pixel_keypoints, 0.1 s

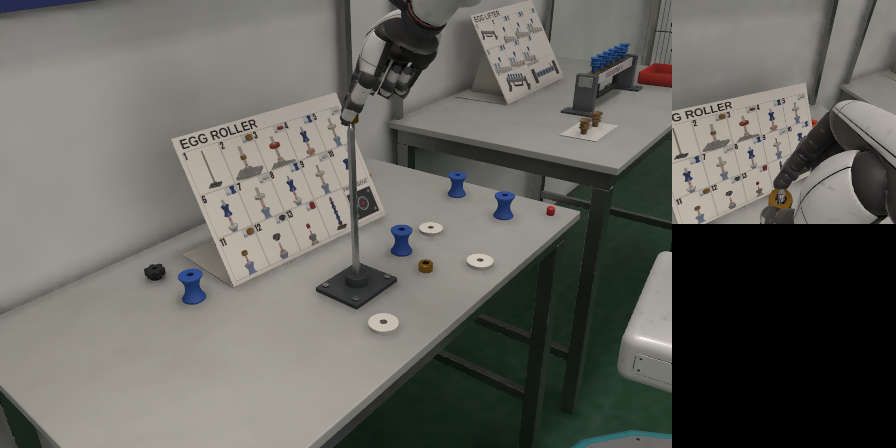R 23 -187 999, -44 79 42, 4 -45 89, 10, tips 23 44 176, 23 85 178, 9 64 89, -14 61 79, -31 59 72. Base. Camera 617, -5 -89 -44

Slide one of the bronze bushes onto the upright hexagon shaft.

R549245508514347512514341503t502518494i502483494m500500500r500500499l501499501 B500500500
